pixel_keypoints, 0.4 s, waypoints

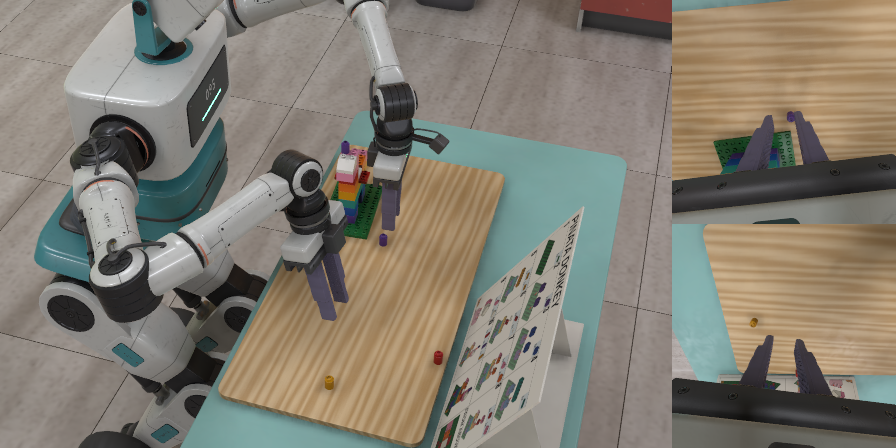R -3 130 1691, 21 79 57, 45 -60 67, 33. L 103 -15 1945, 0 75 66, -24 64 -73, 33. Base. Camera 1348, 0 -75 -66

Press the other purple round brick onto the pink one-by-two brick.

R470615496481716494497684494 L551429504547518503552491503 B500500500
